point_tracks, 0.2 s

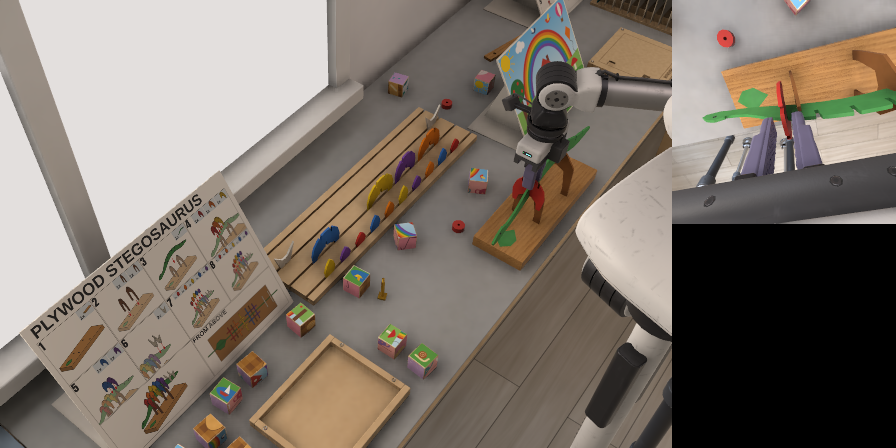R 373 -87 1503, 1 65 76, 62 -60 51, 18. Base. Camera 1232, -1 -66 -75
0: (543.5, 130.6, 1.412)
1: (526.3, 183.2, 1.494)
2: (536.3, 171.8, 1.513)
base: (0.000, 0.000, 0.000)

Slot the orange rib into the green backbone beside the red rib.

0: (544.2, 127.9, 1.407)
1: (526.9, 180.8, 1.489)
2: (536.9, 169.4, 1.508)
